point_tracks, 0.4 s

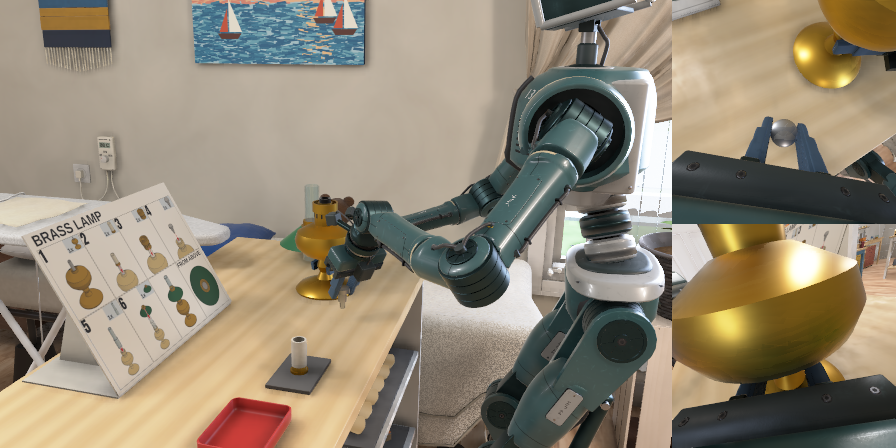R -29 98 1517, -68 36 -63, -72 -19 67, 38. L 12 136 1354, -28 71 64, 84 -15 53, 30. Base. Camera 566, 0 -96 -27
0: (357.0, 245.7, 1.593)
1: (331.6, 268.6, 1.497)
2: (313.7, 262.7, 1.536)
10: (358.5, 248.8, 1.277)
11: (351.0, 286.5, 1.368)
12: (330.8, 291.4, 1.341)
base: (0.000, 0.000, 0.000)

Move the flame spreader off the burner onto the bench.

0: (357.0, 245.7, 1.593)
1: (330.0, 268.1, 1.501)
2: (315.2, 263.2, 1.533)
10: (358.5, 258.9, 1.283)
11: (350.0, 296.0, 1.372)
12: (331.9, 300.5, 1.348)
